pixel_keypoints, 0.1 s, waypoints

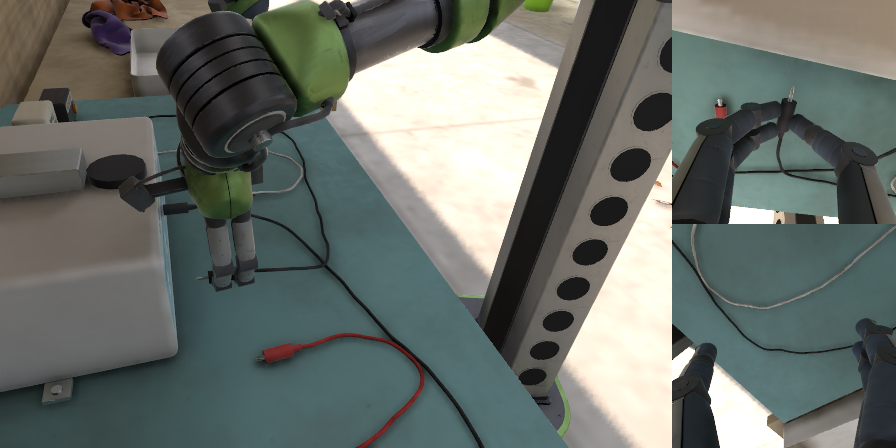R -157 -253 810, -9 82 56, -98 -18 10, 126, tips 0 -75 146, 12 74 147, -12 74 147. L -116 47 521, -5 81 59, -42 -55 72, 7, tips 0 13 144, 12 -10 146, -12 -12 146. Base. Camera 412, 6 -81 -58

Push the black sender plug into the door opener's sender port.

R403156500447282500363263500 L370420492379559487383577497t500481491i500516493m500517493 B500500500
